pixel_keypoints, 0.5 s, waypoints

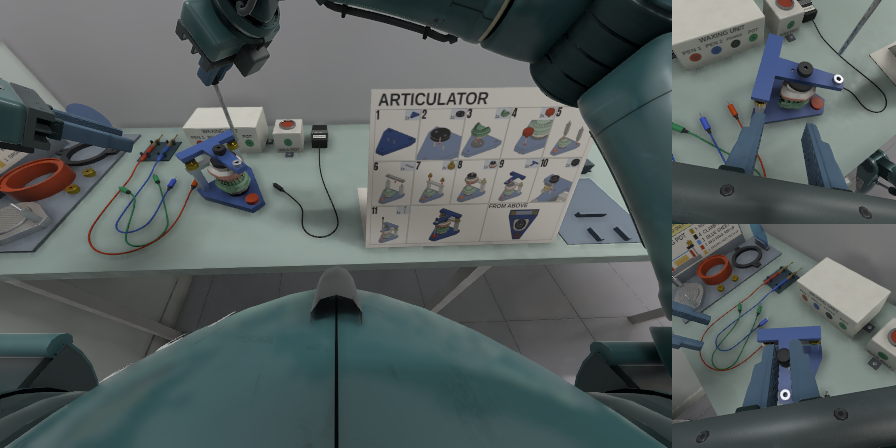R -193 -234 347, -68 7 73, 50 -68 53, 12. L -349 -136 357, 46 1 89, 77 50 -40, 37. Base. Head 0 52. Camera 404, 0 -62 -79

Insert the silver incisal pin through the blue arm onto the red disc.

R403236513369312517380305499 L143315501 B500500500
